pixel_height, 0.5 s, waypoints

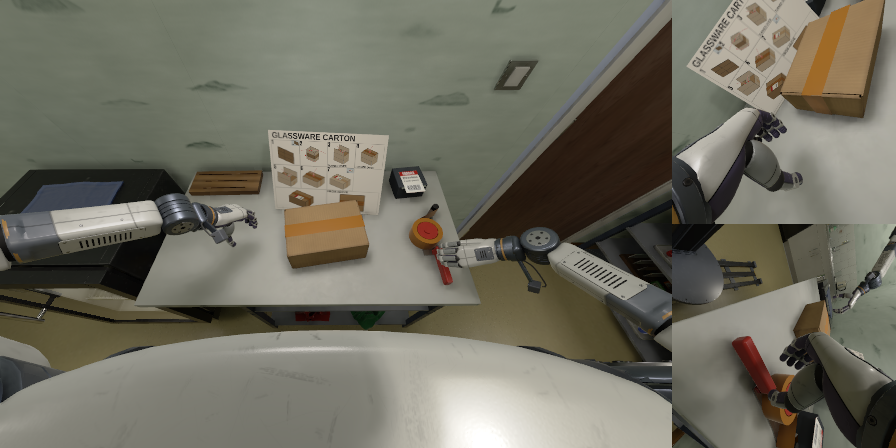R 369 658 299, -13 87 48, -96 0 -27, 48, tips 15 15 124, 21 79 125, 4 78 125, -12 80 122, -27 82 109. L -289 605 352, -4 100 -6, -54 -7 -84, 68, tips 15 -5 124, 21 -88 125, 4 -88 125, -12 -88 122, -27 -89 109. Base. Head 0 57. Camera 746, 0 84 54, 100 0 0

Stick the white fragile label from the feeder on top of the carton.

R456249130500503500503t500499500i500501500m500502500r500501500l500501500 L242233141500500500501i500500500m500500500r500500500l500498500 B500500500 E500500
